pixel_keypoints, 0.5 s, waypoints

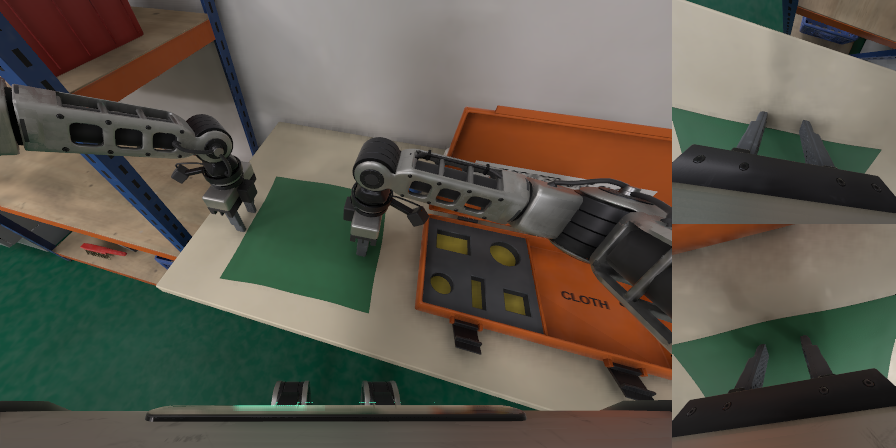R 61 35 534, 0 59 81, -24 79 -57, 46. L -209 -16 573, 0 59 81, 23 -78 57, 46. Base. Head 0 54. Camera 466, 0 -59 -81

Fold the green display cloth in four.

R531469506 L390433504416472507402507500 B500500500
